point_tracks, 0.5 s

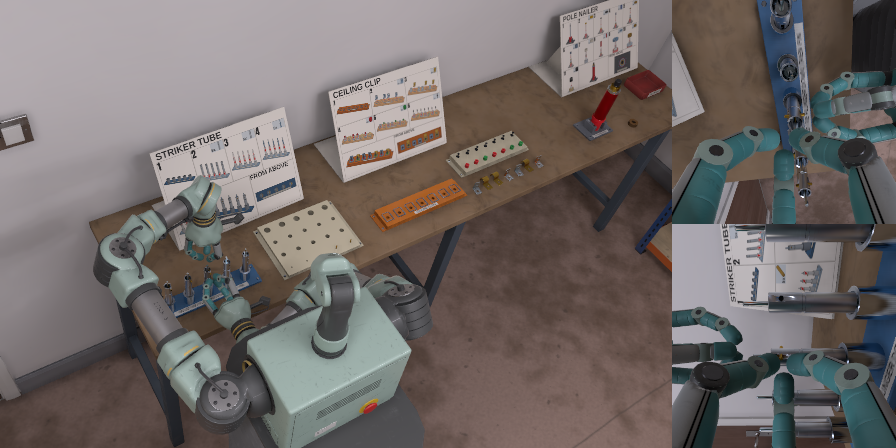R -319 151 1864, -52 -70 49, -52 71 47, 7, tips 0 -13 146, 10 6 146, -10 6 146. L -339 79 1837, -11 62 78, 80 52 -30, 10, tips 0 14 147, 11 -6 146, -11 -6 147. Base. Camera 1687, 11 -62 -78
0: (234.4, 315.2, 1.805)
1: (216.0, 276.9, 1.857)
2: (211.4, 283.9, 1.870)
3: (0.000, -0.013, 0.146)
4: (0.010, 0.006, 0.146)
5: (-0.010, 0.006, 0.146)
10: (203.0, 225.1, 1.744)
11: (208.8, 256.6, 1.833)
12: (200.2, 250.4, 1.842)
13: (0.000, 0.014, 0.147)
14: (0.011, -0.006, 0.146)
15: (-0.011, -0.006, 0.147)
base: (0.000, 0.000, 0.000)

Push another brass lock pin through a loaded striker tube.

0: (262.9, 299.8, 1.799)
1: (244.3, 269.6, 1.878)
2: (240.1, 280.4, 1.889)
3: (0.000, -0.015, 0.146)
4: (0.012, 0.007, 0.146)
5: (-0.013, 0.008, 0.147)
10: (221.6, 217.9, 1.762)
11: (226.4, 249.5, 1.851)
12: (217.8, 243.3, 1.860)
13: (0.000, 0.013, 0.147)
14: (0.011, -0.007, 0.147)
15: (-0.011, -0.007, 0.147)
